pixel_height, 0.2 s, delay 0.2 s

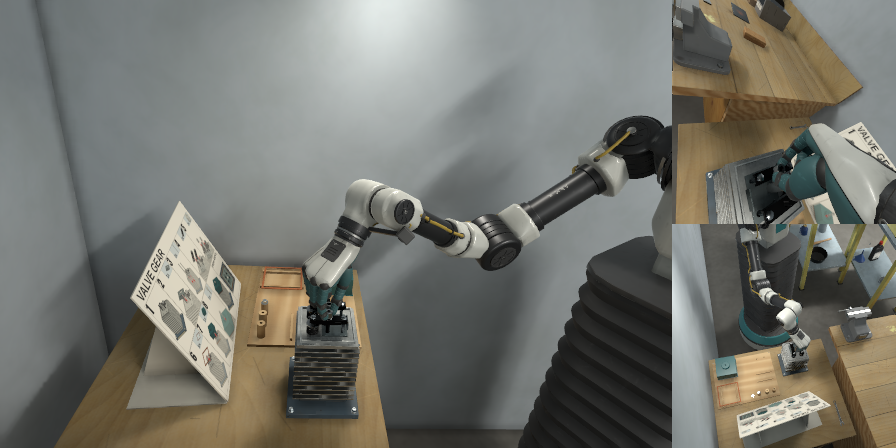R 24 485 632, 0 100 0, -68 0 -73, 1, tips 15 35 124, 16 57 125, 7 44 67, -10 40 60, -21 40 54. Base. Camera 698, 3 43 90, 100 -8 0

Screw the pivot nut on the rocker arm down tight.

R327310213500519500499t505537481i507467481m500500496r500501498l500501497 B500500500
